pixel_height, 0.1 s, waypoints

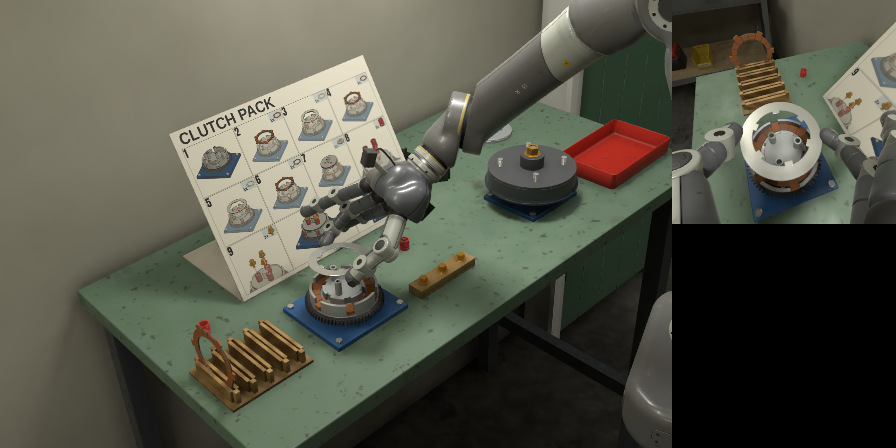R -46 786 1112, -73 60 -32, -36 6 93, 91, tips 0 -61 176, 30 113 166, 0 53 178, -30 113 165. Base. Camera 897, -4 55 84, 100 7 0

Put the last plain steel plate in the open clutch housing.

R345257101505494503485t500503500i500500500m500496500r500500500 B500500500
